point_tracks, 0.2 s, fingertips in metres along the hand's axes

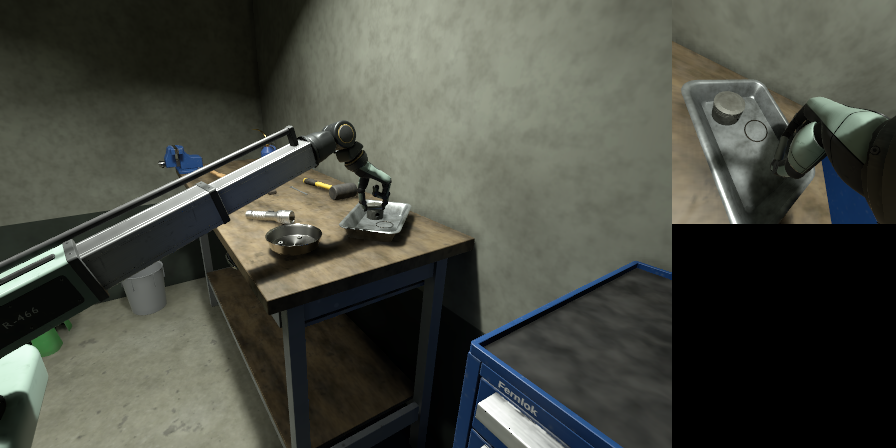R 111 -52 1009, 1 93 36, 97 -10 23, 24, tips 15 20 124, 15 72 125, 6 45 63, -11 43 55. Camera 1041, -1 -93 -37
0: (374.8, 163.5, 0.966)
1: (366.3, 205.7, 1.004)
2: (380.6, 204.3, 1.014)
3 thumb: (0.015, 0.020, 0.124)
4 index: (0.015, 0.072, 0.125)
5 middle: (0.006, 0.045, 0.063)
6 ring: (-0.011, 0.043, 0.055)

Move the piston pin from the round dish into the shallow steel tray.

0: (374.6, 166.0, 0.968)
1: (368.7, 207.7, 1.008)
2: (378.0, 206.8, 1.015)
3 thumb: (0.016, 0.031, 0.122)
4 index: (0.017, 0.060, 0.123)
5 middle: (0.006, 0.044, 0.063)
6 ring: (-0.010, 0.042, 0.056)
